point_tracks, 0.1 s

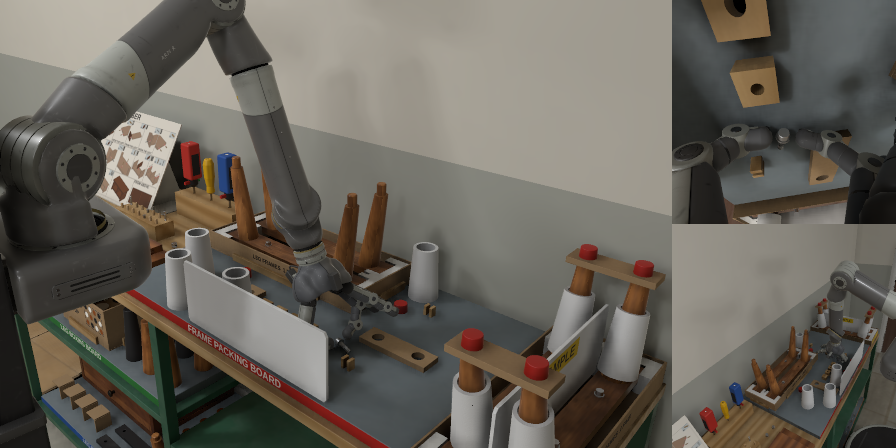R 7 232 1257, 29 93 22, 77 -37 53, 25, tips 0 -25 157, 30 124 157, 0 23 160, -30 124 157. Base. Camera 1515, 0 -92 -39
0: (320.1, 285.4, 1.231)
1: (329.6, 346.3, 1.245)
2: (347.0, 335.7, 1.269)
3: (0.000, -0.025, 0.157)
4: (0.030, 0.124, 0.157)
5: (0.000, 0.023, 0.160)
6: (-0.030, 0.124, 0.157)
base: (0.000, 0.000, 0.000)

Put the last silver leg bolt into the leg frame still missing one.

0: (320.1, 285.7, 1.232)
1: (330.8, 345.8, 1.247)
2: (345.8, 336.7, 1.268)
3: (0.000, -0.021, 0.158)
4: (0.030, 0.125, 0.157)
5: (0.000, 0.018, 0.160)
